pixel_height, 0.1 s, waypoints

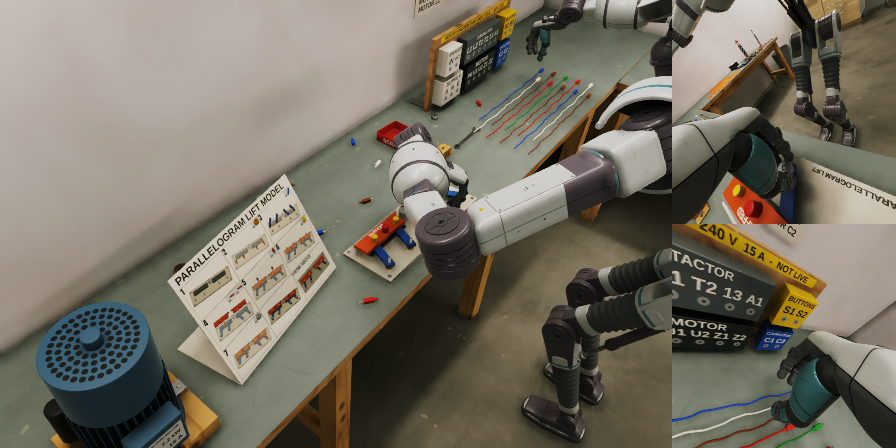R 797 932 2059, 0 100 0, -21 0 98, 38, tips 21 28 154, 34 87 154, 9 87 154. L 328 1029 1235, 1 100 1, -98 1 -17, 18, tips 22 -36 154, 34 -73 155, 9 -75 154. Base. Camera 1085, 0 67 74, 100 0 0

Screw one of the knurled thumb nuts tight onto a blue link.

R536052153500500500499t500500499i500500500m500501500 L446204055500499500503t500502500i500498500m500498500 B500500500
